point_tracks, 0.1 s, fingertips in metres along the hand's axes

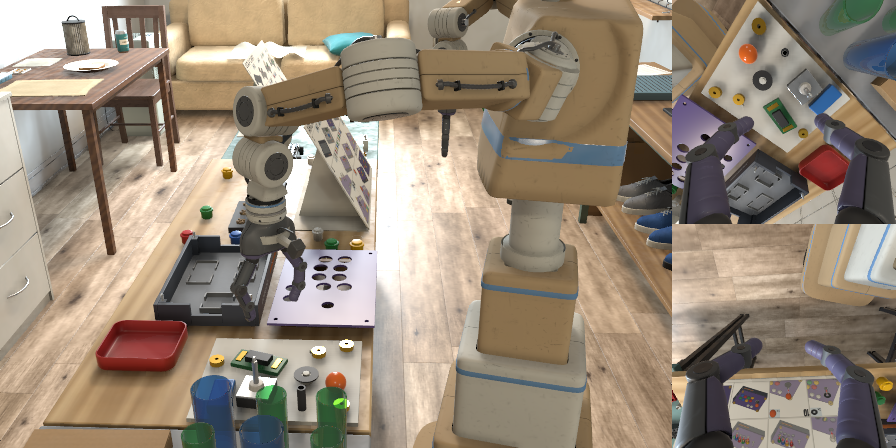R 275 -194 1779, 2 91 42, -15 42 -89, 46, tips 0 -32 146, 0 31 147. L -100 122 1101, 2 90 43, -76 29 -58, 66, tips 0 42 146, 0 -41 147. Base. Camera 749, -2 -90 -43
0: (446.3, 99.7, 1.728)
1: (444.0, 142.1, 1.809)
2: (443.6, 150.5, 1.750)
3 thumb: (0.000, -0.032, 0.146)
4 index: (0.000, 0.031, 0.147)
10: (266.7, 232.2, 1.049)
11: (248.5, 311.0, 1.076)
12: (293.2, 291.5, 1.125)
13 thumb: (0.000, 0.042, 0.146)
14 index: (0.000, -0.041, 0.147)
base: (0.000, 0.000, 0.000)

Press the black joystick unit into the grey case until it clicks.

0: (446.3, 99.8, 1.728)
1: (444.0, 142.1, 1.809)
2: (443.7, 150.5, 1.750)
10: (261.2, 240.1, 1.045)
11: (245.3, 320.8, 1.066)
12: (284.6, 297.8, 1.125)
13 thumb: (0.000, 0.042, 0.147)
